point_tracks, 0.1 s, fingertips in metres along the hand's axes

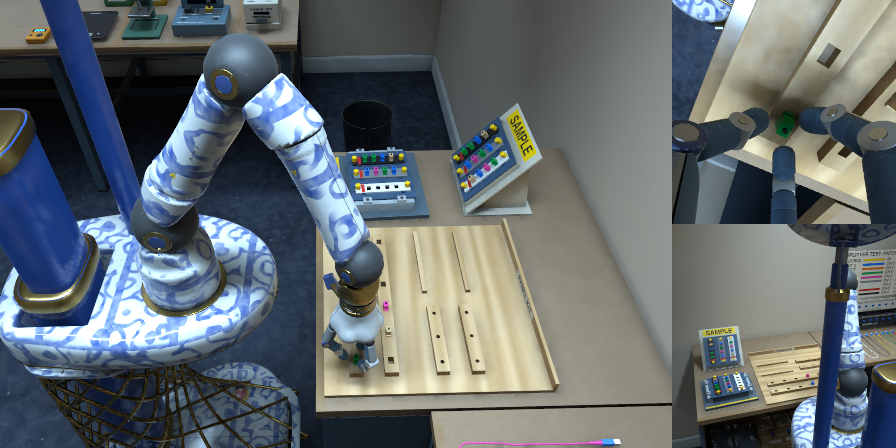R 36 235 1048, 0 70 71, 100 -2 2, 26, tips 0 -21 146, 18 11 147, -19 11 147. Base. Camera 962, -1 -70 -71
0: (356.2, 313.2, 0.963)
1: (341.9, 352.4, 1.048)
2: (367.2, 351.9, 1.049)
3 thumb: (0.000, -0.021, 0.146)
4 index: (0.018, 0.011, 0.147)
5 middle: (-0.019, 0.011, 0.147)
base: (0.000, 0.000, 0.000)

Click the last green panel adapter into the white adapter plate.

0: (355.4, 315.1, 0.968)
1: (342.0, 354.4, 1.053)
2: (367.2, 353.7, 1.053)
4 index: (0.019, 0.011, 0.147)
5 middle: (-0.019, 0.010, 0.146)
